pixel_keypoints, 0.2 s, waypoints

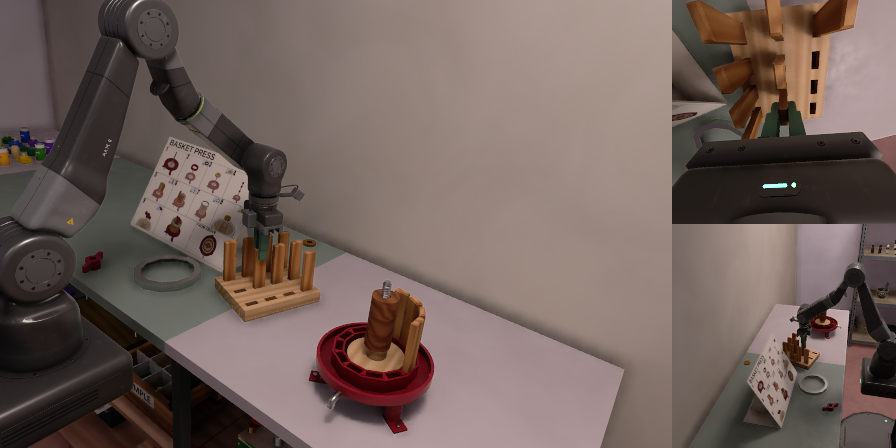R -181 70 1166, -11 92 37, 58 36 -73, 11. Base. Camera 643, 11 -92 -38

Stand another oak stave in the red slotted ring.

R428464495423531492427536498
